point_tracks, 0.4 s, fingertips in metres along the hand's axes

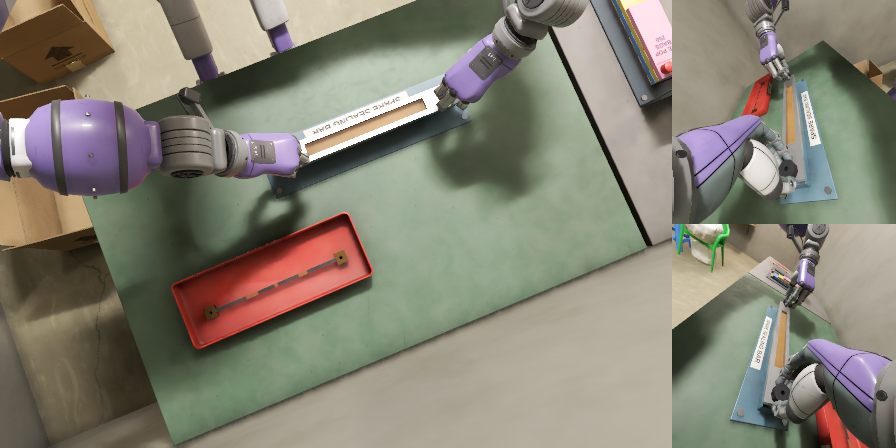R -96 -107 879, -1 10 100, 99 -11 2, 19, tips 14 29 124, 24 63 125, 6 62 124, -10 41 61. L 201 -226 890, 0 9 100, 74 -67 6, 20, tips 16 -28 124, 23 -64 126, 6 -62 125, -10 -40 60. Base. Camera 933, 1 -9 -100
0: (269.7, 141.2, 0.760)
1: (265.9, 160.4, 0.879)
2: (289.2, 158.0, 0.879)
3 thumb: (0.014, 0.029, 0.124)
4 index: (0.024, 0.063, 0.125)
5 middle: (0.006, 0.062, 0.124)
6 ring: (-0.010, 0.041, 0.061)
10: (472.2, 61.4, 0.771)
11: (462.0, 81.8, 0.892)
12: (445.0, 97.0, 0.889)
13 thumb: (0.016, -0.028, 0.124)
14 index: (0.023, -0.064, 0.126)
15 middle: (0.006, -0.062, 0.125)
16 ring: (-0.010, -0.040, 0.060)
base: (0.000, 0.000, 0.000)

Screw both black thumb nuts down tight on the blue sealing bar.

0: (270.1, 141.1, 0.759)
1: (271.9, 155.9, 0.878)
2: (284.4, 162.4, 0.878)
3 thumb: (0.018, 0.056, 0.115)
4 index: (0.022, 0.050, 0.121)
5 middle: (0.006, 0.054, 0.120)
6 ring: (-0.010, 0.042, 0.057)
10: (472.3, 60.7, 0.771)
11: (460.3, 87.4, 0.891)
12: (445.8, 89.5, 0.890)
13 thumb: (0.018, -0.053, 0.115)
14 index: (0.022, -0.049, 0.120)
15 middle: (0.006, -0.051, 0.120)
16 ring: (-0.010, -0.041, 0.057)
